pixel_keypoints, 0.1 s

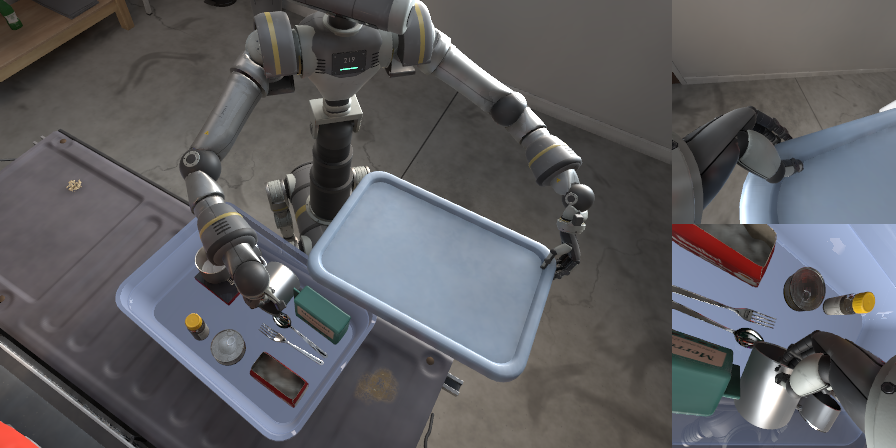R -166 176 1074, 42 -5 91, -70 62 36, 0, tips 11 37 102, 20 48 104, 6 45 105, -9 35 47, -18 35 42. L 570 124 1115, -67 69 27, -73 -68 -9, 23, tips 16 -20 105, 20 -58 106, 3 -53 106, -10 -46 102, -22 -46 91. Camera 1132, 5 -53 -85

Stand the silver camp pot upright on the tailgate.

R408618499438599500433606500t509531480i497482491m497477483r500500500l500500500 L748522499707563501714573499t495456477i497532486m501520488r500503498l500500500
